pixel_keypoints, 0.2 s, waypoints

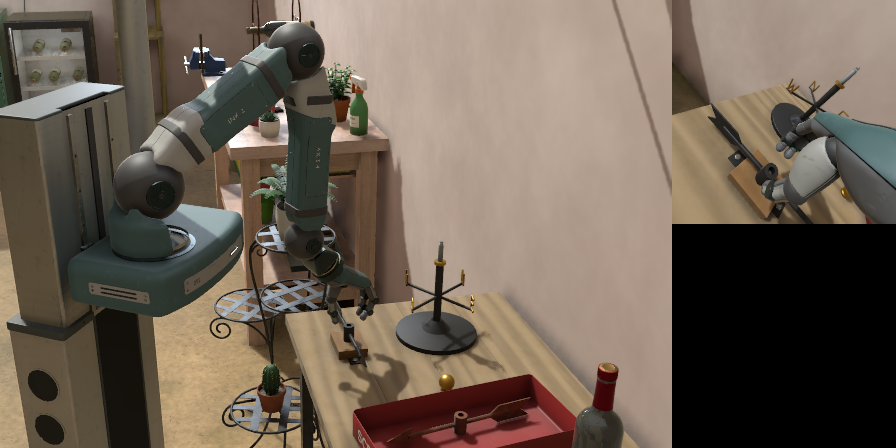R 27 189 1697, -4 89 46, 91 -16 39, 44, tips 15 18 124, 24 76 126, 6 76 125. Base. Camera 897, 0 -93 -38

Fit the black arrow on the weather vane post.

R515575505500651506523643504t500504500i500494500m500495500 B500500500
